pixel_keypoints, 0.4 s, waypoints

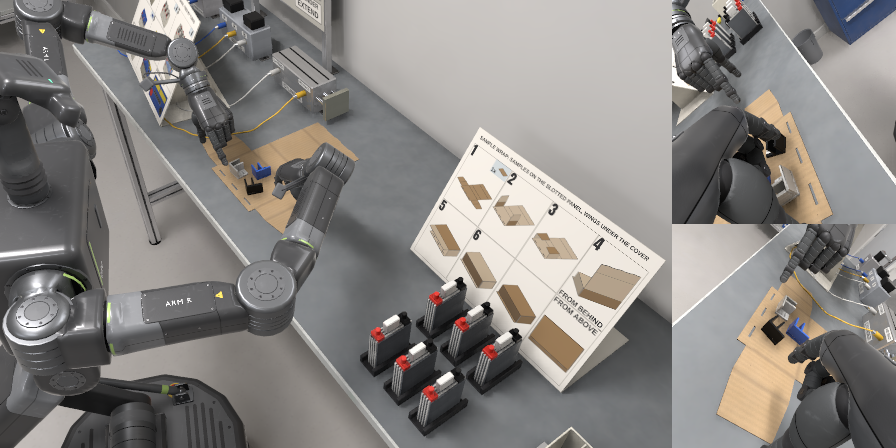R -94 -48 1406, -6 62 78, -58 -66 48, 69, tips 15 -10 124, 15 104 124, 6 44 74, -10 40 66, -22 39 60. L -286 -173 1520, 6 75 66, -57 -52 64, 71, tips 15 12 123, 15 -104 124, 6 -43 74, -10 -41 66, -21 -40 59. Base. Camera 1055, 0 -69 -72

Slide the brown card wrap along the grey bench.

R455408501465483502445447500t500504501i499495502r500500500l500500500 L368324502370378500387401503t500494501i499502500m500499500r500500499l500500500 B500500500
